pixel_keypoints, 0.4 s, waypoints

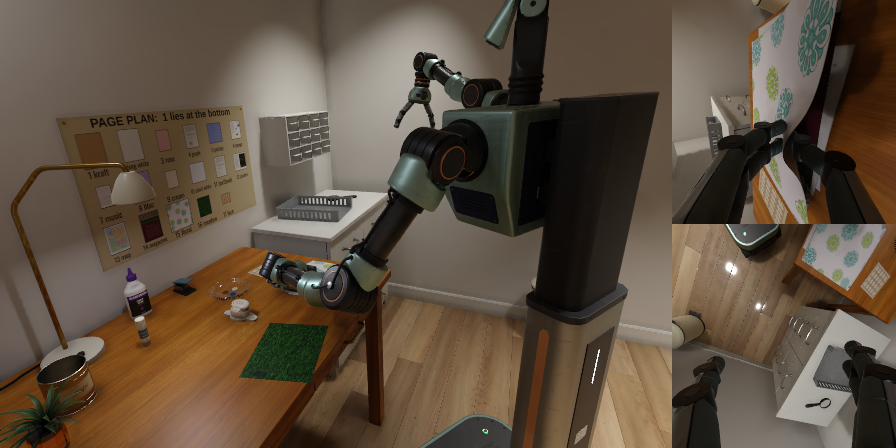R 318 -395 1435, -10 93 35, -99 -7 -8, 126, tips 0 -75 146, 12 74 147, -12 74 147. L -78 191 1206, 41 29 87, -21 95 -23, 0, tips 0 7 146, 12 -5 148, -12 -5 148. Base. Camera 640, -6 -94 -33

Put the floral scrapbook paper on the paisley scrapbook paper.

R583306500 L457591500475602501476593501t500496498i500504498m500505498 B500500500
